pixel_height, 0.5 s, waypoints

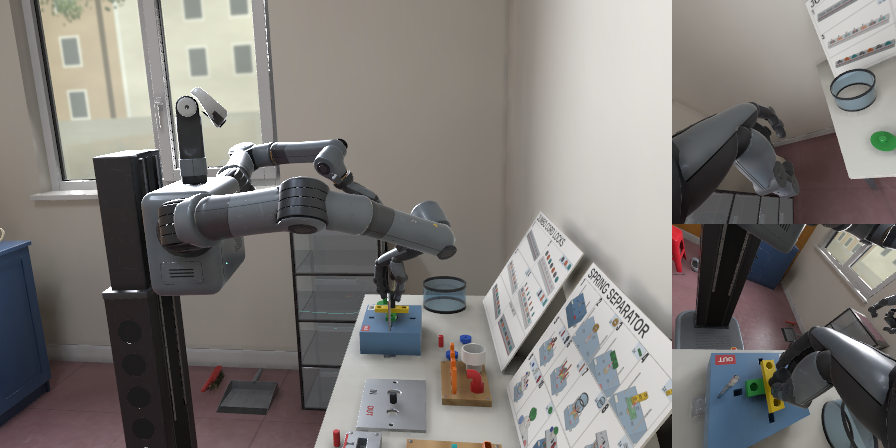R 112 455 1247, -1 100 0, -65 -1 76, 20, tips 17 28 124, 25 64 125, 6 64 125, -14 43 56. L 76 359 1624, 1 100 0, -97 1 -22, 23, tips 18 -19 108, 26 -73 109, 6 -44 75, -13 -40 66. Base. Camera 573, -1 22 98, 100 5 0

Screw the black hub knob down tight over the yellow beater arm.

R390293118499620499485t502515496i499492498m500492497r500500500 L366222214500500500501t500500500i500500500m500500499r500500500 B500500500
